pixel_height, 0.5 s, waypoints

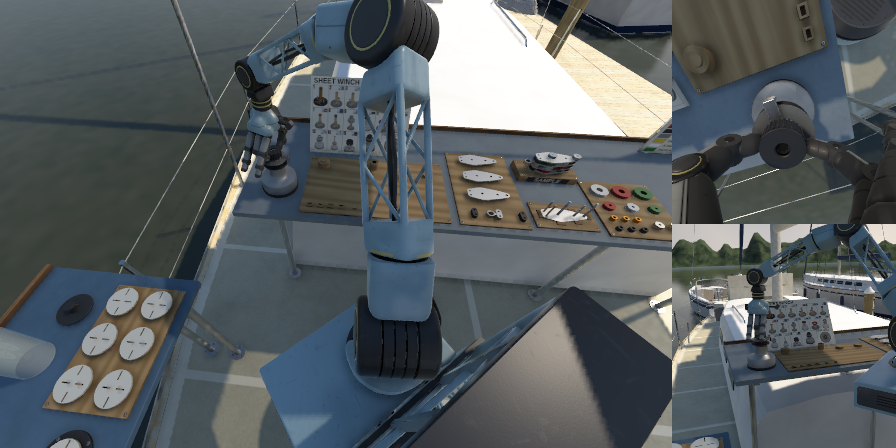R -225 619 796, -1 100 1, -47 0 -88, 49, tips 0 -39 163, 30 121 159, 0 34 163, -30 119 162. Base. Camera 770, 0 79 61, 100 0 0

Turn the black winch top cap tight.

R272152151500606501484t500516493i500485511m500477488r500491507 B500500500
